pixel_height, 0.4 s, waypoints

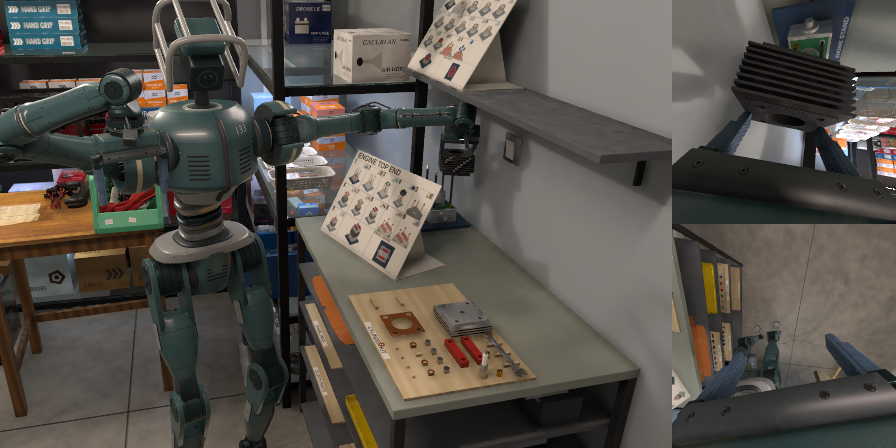R -396 424 1132, 0 100 0, -81 0 -58, 110. L 403 549 1913, 8 69 72, -99 0 11, 88. Base. Camera 842, 0 40 92, 100 -1 0

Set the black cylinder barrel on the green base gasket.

R133192418500500500500 L443138301500459500488 B500500500
